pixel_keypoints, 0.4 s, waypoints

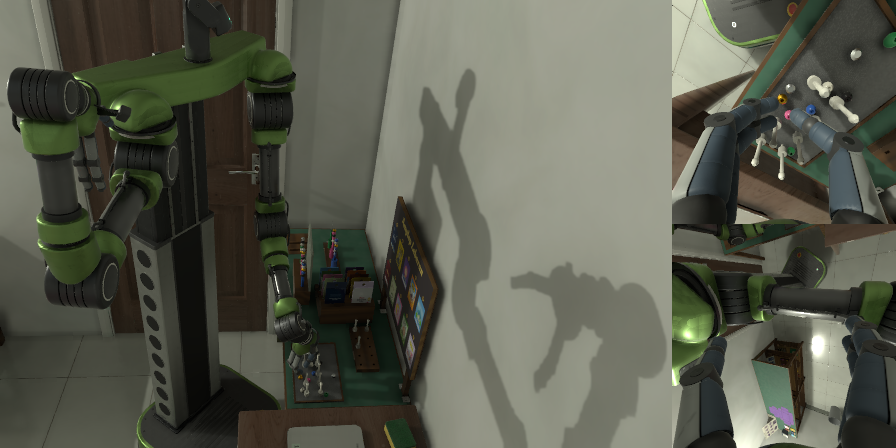R -438 -135 1008, -7 50 86, 4 87 -50, 126, tips 0 -75 146, 12 74 147, -12 74 147. L -109 463 1759, -13 81 58, 76 -29 58, 13, tips 0 15 145, 12 -14 146, -12 -14 146. Base. Camera 2165, 9 -82 -56

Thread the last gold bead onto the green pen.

R244325500 L468688515470720516460728513t500500500i500500500m500500500 B500500500
